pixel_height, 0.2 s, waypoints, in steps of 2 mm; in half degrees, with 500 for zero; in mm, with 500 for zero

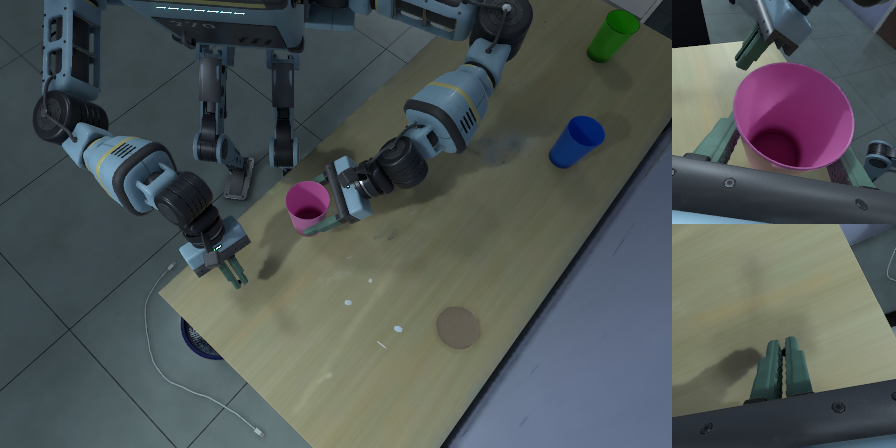R -155 855 245, 33 85 -41, -78 0 -62, 6. L -26 786 362, -82 53 -22, -26 -1 97, 72. Camera 1656, 4 92 39, 100 -4 0

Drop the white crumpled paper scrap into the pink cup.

R237268426500493500502 L305210435500500500499
